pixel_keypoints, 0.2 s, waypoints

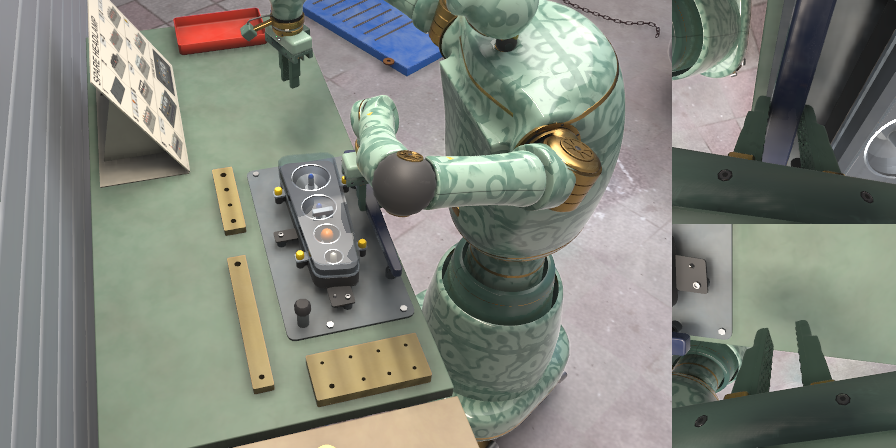R -98 -313 1566, -1 70 72, -59 -58 56, 22. L 70 -43 1458, 0 70 72, -97 17 -17, 26. Base. Camera 1083, 0 -69 -72

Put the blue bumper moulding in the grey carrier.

R451208500 L536400502529469503538466500 B500500500
